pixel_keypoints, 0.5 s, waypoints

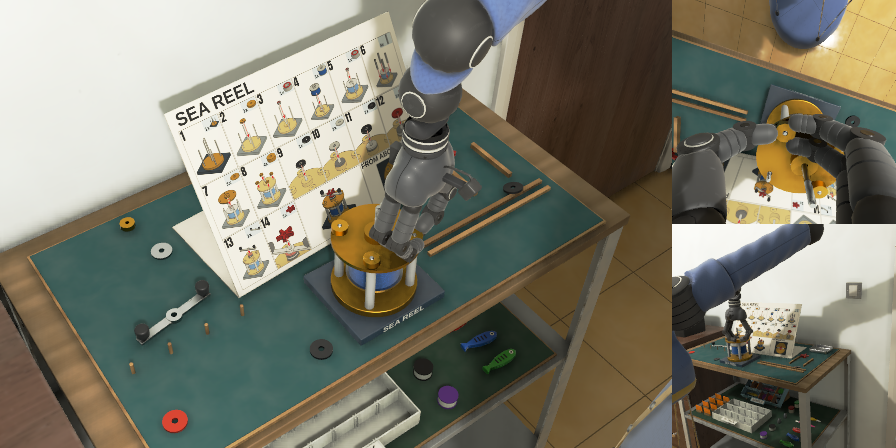R 112 21 1240, -1 69 72, -65 54 -53, 11, tips 0 -19 158, 15 15 159, -15 14 159. Base. Camera 1039, 1 -69 -72

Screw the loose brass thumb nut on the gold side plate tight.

R583429498582508501571532496t500498500i500502500m500502500 B500500500
